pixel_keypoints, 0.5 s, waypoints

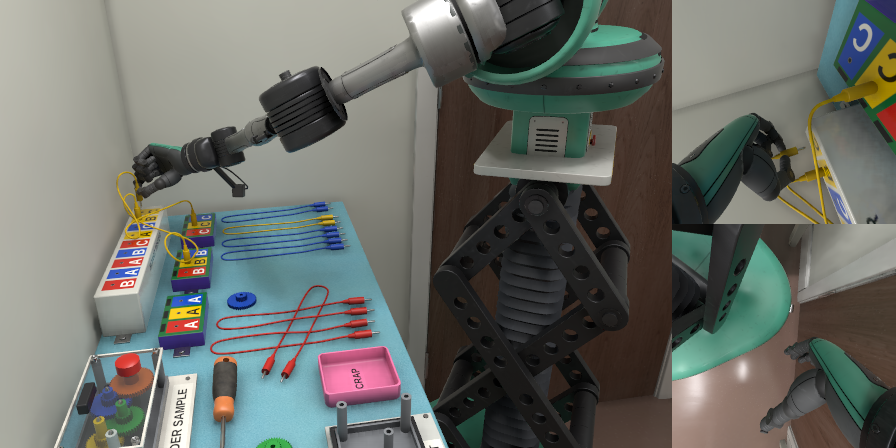R 481 298 1393, 66 75 8, -62 48 63, 96, tips 15 -12 123, 21 106 124, 4 106 125, -13 107 122, -28 104 102. L -402 -64 1112, -79 58 -18, 48 41 -78, 1, tips 18 -35 106, 19 -57 107, 7 -45 62, -10 -43 56, -22 -42 51. Base. Camera 1319, -3 -91 -42

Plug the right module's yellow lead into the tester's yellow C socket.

R661624500t500500500i500500500m500500500r500500500 L349402501299454503297450498t501497499i500503499m500501503r500501502l501501502 B500500500
